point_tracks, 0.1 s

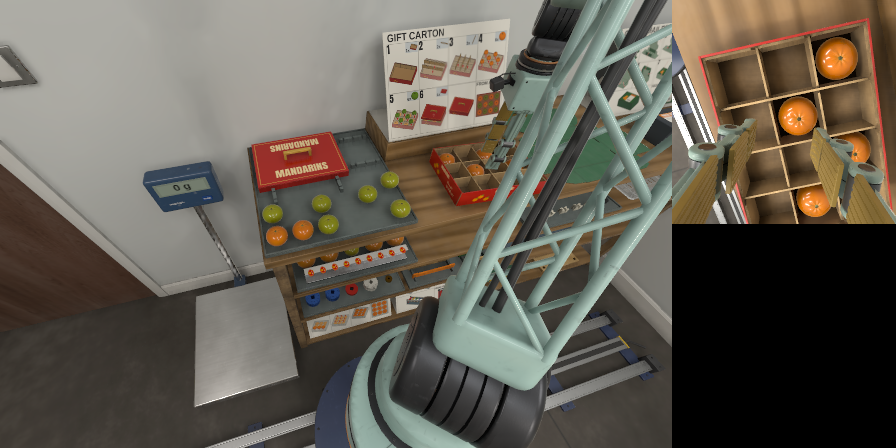R 450 -204 822, 1 61 80, 16 -79 60, 63. Camera 640, 0 -61 -79
0: (510.8, 114.3, 0.727)
1: (493.4, 161.6, 0.798)
2: (488.7, 143.3, 0.847)

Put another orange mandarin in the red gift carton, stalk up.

0: (494.1, 118.5, 0.715)
1: (477.5, 166.2, 0.785)
2: (473.5, 147.7, 0.835)
